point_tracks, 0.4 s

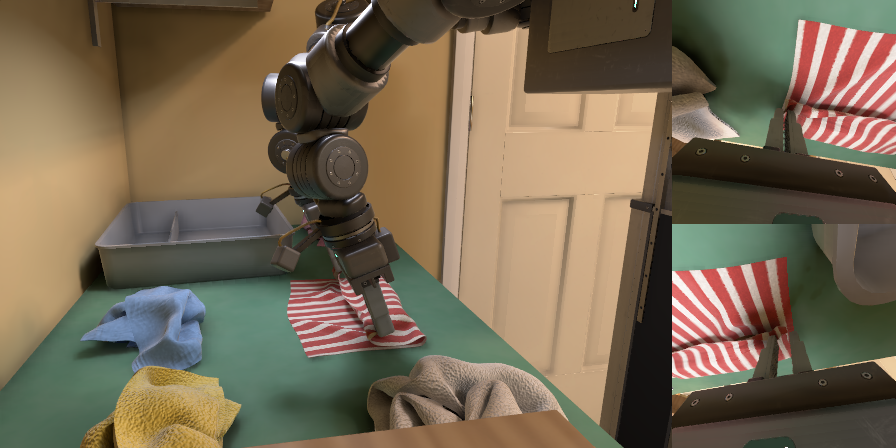R 4 65 844, 33 90 29, -18 -24 95, 17. L 58 124 611, 33 90 29, -18 -24 95, 4. Base. Camera 301, 0 -97 -24
0: (313.3, 197.0, 0.810)
1: (339.4, 263.7, 0.826)
2: (335.3, 257.0, 0.862)
10: (350.6, 236.4, 0.577)
11: (379.0, 317.7, 0.622)
12: (384.2, 326.0, 0.599)
base: (0.000, 0.000, 0.000)

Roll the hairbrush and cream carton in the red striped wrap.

0: (312.4, 195.9, 0.809)
1: (339.0, 263.5, 0.822)
2: (334.0, 255.3, 0.866)
10: (349.0, 235.1, 0.576)
11: (375.7, 313.8, 0.630)
12: (384.6, 328.0, 0.590)
